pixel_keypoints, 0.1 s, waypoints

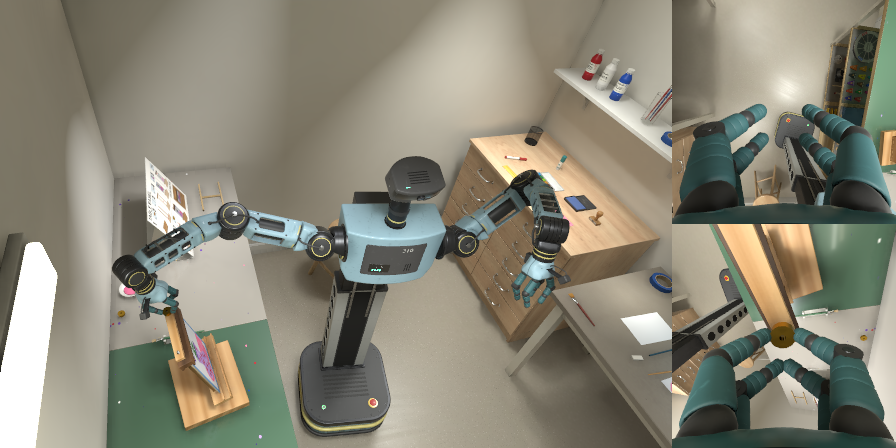R -508 244 1342, 12 55 83, -99 13 5, 20, tips 19 -19 130, 19 17 131, -19 6 127, -19 -6 127. L 552 210 1275, -7 89 45, -90 13 -41, 36, tips 19 26 131, 19 -26 131, -19 -26 131, -19 26 131. Base. Camera 1589, 12 -70 -70

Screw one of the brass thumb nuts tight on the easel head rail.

R314594500337620498329619501t500510496i500482493m500494497r500506497 L703555501683611499699604502t500500500i500499500m500500500r500501499 B500500500
